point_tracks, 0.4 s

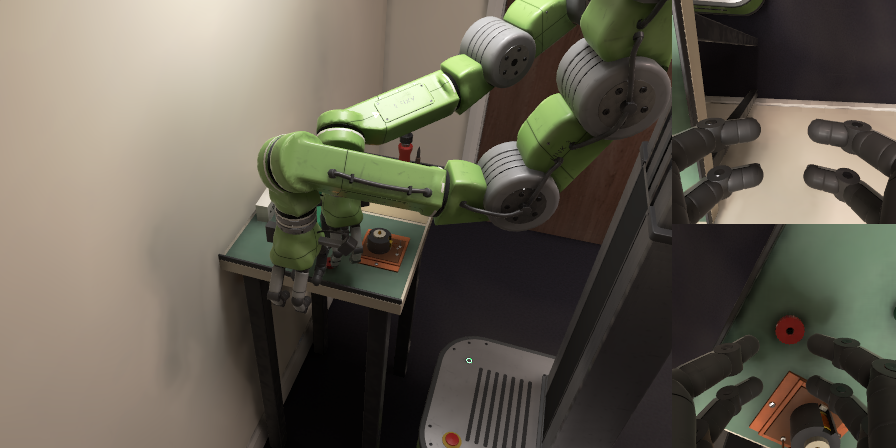R 9 50 1058, 1 77 64, -24 -62 74, 35, tips 18 -26 146, 18 25 146, -18 25 146, -18 -25 146. L -57 112 898, 0 77 64, -31 61 -73, 31, tips 18 23 131, 18 -23 131, -18 -22 130, -18 23 130. Base. Camera 761, 0 -77 -64
0: (339.6, 199.8, 0.981)
1: (343.3, 258.8, 1.038)
2: (336.3, 240.0, 1.079)
3: (0.018, -0.026, 0.146)
4: (0.018, 0.025, 0.146)
5: (-0.018, 0.025, 0.146)
6: (-0.018, -0.025, 0.146)
10: (296.7, 236.0, 0.821)
11: (294.6, 302.4, 0.880)
12: (305.6, 280.7, 0.917)
13: (0.018, 0.023, 0.131)
14: (0.018, -0.023, 0.131)
15: (-0.018, -0.022, 0.130)
16: (-0.018, 0.023, 0.130)
base: (0.000, 0.000, 0.000)

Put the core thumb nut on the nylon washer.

0: (339.2, 201.1, 0.986)
1: (342.9, 259.9, 1.042)
2: (335.9, 241.0, 1.084)
4: (0.018, 0.026, 0.146)
5: (-0.018, 0.026, 0.146)
6: (-0.018, -0.026, 0.146)
10: (297.0, 236.1, 0.821)
11: (294.9, 302.4, 0.880)
12: (305.8, 280.8, 0.916)
14: (0.018, -0.024, 0.131)
16: (-0.018, 0.022, 0.130)
